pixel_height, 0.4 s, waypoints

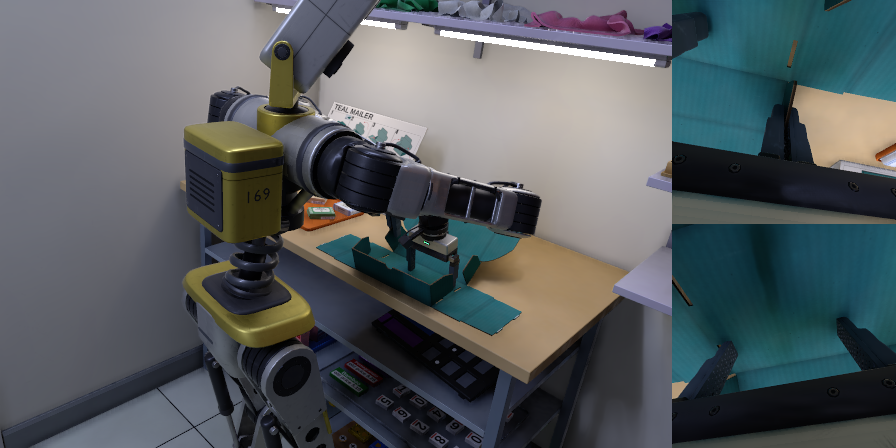R 285 644 1203, 13 98 13, -73 0 68, 109. L 204 596 1344, 25 93 25, -72 1 70, 3. Base. Camera 660, 3 40 92, 100 -8 0

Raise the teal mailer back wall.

R431280000499503500501 L386240047511501491501 B500500500
